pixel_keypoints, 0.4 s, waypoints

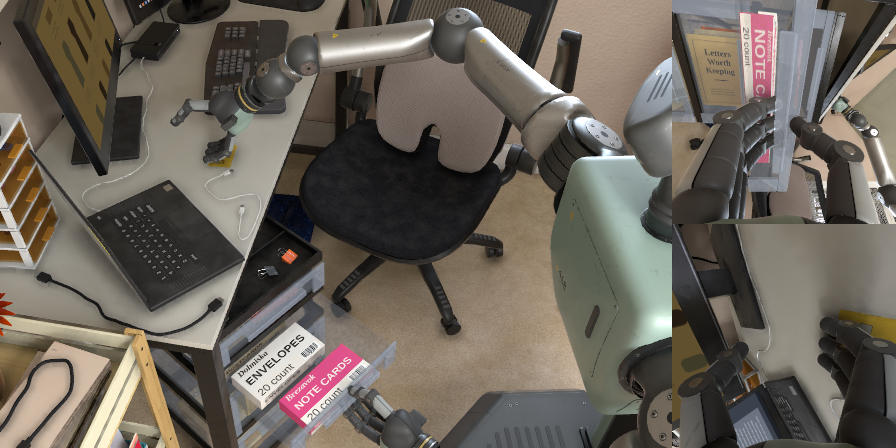R -294 -184 1475, -77 41 49, 64 59 50, 78, tips 0 -49 145, 23 46 146, 0 46 146, -23 47 146. L 35 330 1347, -75 -49 44, 3 -69 -72, 7, tips 0 15 143, 23 -9 147, 0 -9 146, -23 -8 146. Camera 1614, 0 -71 -70

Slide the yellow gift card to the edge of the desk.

R427330498368350494404397498t500499500i500502500m500502500r500502500 L567813500518752504517760500t500478490i500515493m500511494r500512494
